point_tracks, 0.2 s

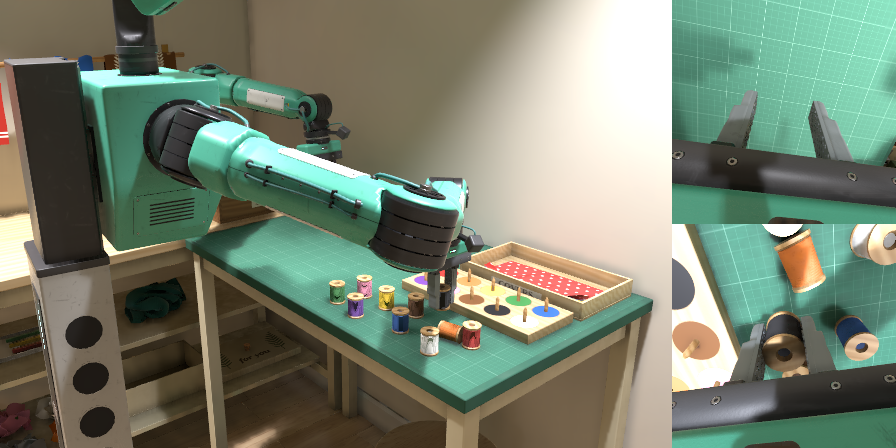R 206 147 1267, 2 95 30, -79 20 -58, 32. L -32 -91 1682, 11 97 20, -79 21 -58, 50. Base. Camera 1395, -2 -95 -31
0: (442.6, 240.2, 1.231)
1: (449.7, 294.7, 1.283)
2: (431.3, 301.8, 1.252)
10: (317.4, 141.9, 1.658)
11: (311.8, 190.5, 1.661)
12: (333.2, 185.8, 1.702)
base: (0.000, 0.000, 0.000)

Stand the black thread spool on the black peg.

0: (455.1, 230.1, 1.229)
1: (460.4, 285.6, 1.278)
2: (444.9, 291.4, 1.252)
10: (317.4, 141.9, 1.658)
11: (311.9, 190.5, 1.661)
12: (333.3, 185.8, 1.702)
